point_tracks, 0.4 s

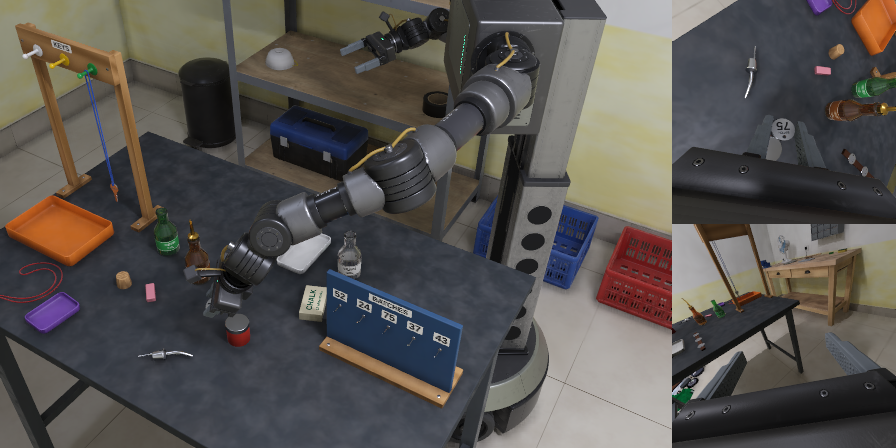R 47 -486 2095, -91 41 -10, -35 -60 72, 110. L -249 158 1410, -47 46 75, 3 -84 54, 31. Base. Camera 1141, 1 -77 -64
0: (387.1, 43.7, 2.108)
1: (358.9, 68.9, 2.049)
2: (342.8, 49.7, 2.142)
10: (232.2, 277.8, 1.320)
11: (212.1, 290.6, 1.424)
12: (208.9, 313.6, 1.397)
base: (0.000, 0.000, 0.000)

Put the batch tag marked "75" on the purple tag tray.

0: (385.5, 44.1, 2.109)
1: (357.3, 69.4, 2.050)
2: (341.3, 50.3, 2.143)
10: (230.0, 278.8, 1.322)
11: (210.2, 293.2, 1.424)
12: (207.4, 312.6, 1.401)
base: (0.082, -0.001, -0.035)
